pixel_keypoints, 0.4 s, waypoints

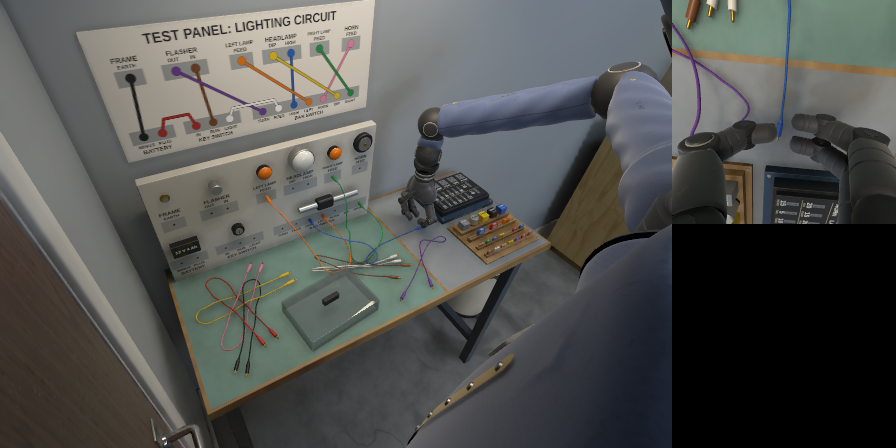R 276 -13 1306, 1 74 67, -51 -57 64, 15, tips 0 -19 158, 15 18 160, -15 18 160. Base. Camera 912, 3 -74 -68

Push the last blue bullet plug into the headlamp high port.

R586458513583505511576493516t500500500i500500500m500500500 B500500500
